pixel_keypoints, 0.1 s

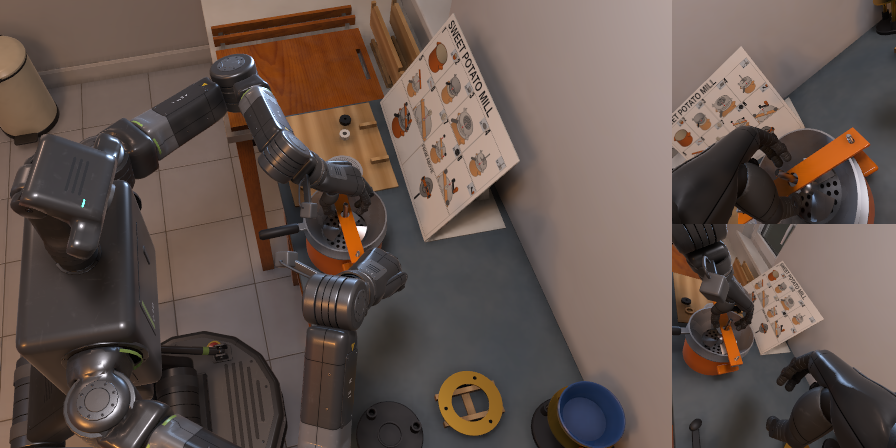R 56 107 1010, 5 46 89, 58 -74 35, 41, tips 15 19 124, 24 75 125, 7 75 125, -10 40 66, -22 39 59. L 19 -29 1221, 2 50 87, -97 23 -11, 41, tips 15 -18 124, 24 -75 125, 7 -75 125, -10 -40 65, -21 -38 57. Base. Camera 1182, 1 -51 -86

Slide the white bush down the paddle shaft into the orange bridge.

R533550500523613501541575499t500500500i500500500m500500500r500500499l501500500 L508412477496469479522460478t500497500i500500500m500502500r500500501l500499502 B500500500
